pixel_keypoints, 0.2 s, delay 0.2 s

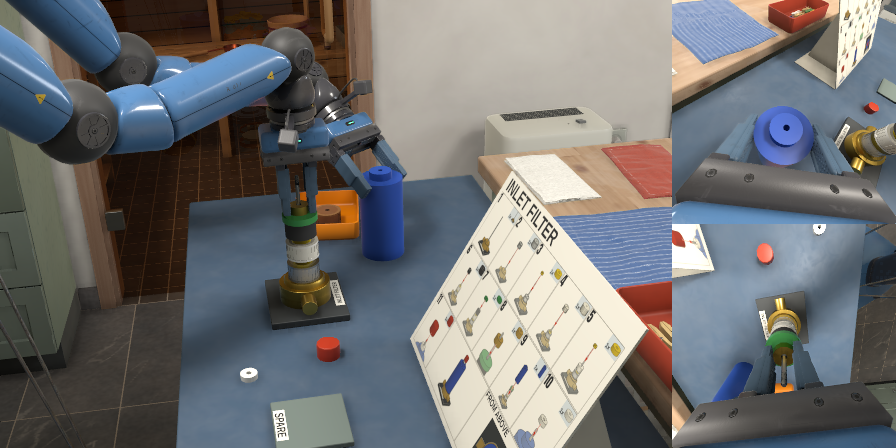R -55 -30 1283, 5 90 43, -98 12 -13, 27. L 75 -72 1443, 56 78 -27, -74 33 -59, 72. Base. Camera 695, -5 -90 -43

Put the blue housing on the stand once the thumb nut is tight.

R456358502471478490452468513 L503354500525447501562424499 B500500500
